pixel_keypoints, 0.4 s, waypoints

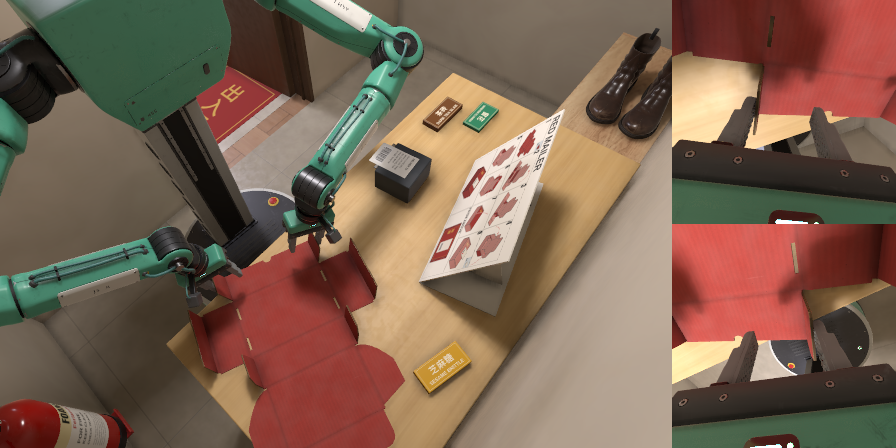R -265 133 1015, 29 39 87, -86 51 6, 59. L -76 47 1048, -14 59 80, -90 27 -36, 59. Base. Camera 994, -8 -50 -86

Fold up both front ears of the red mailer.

R376551513418560509396582513 L460495502441545498466534499 B500500500
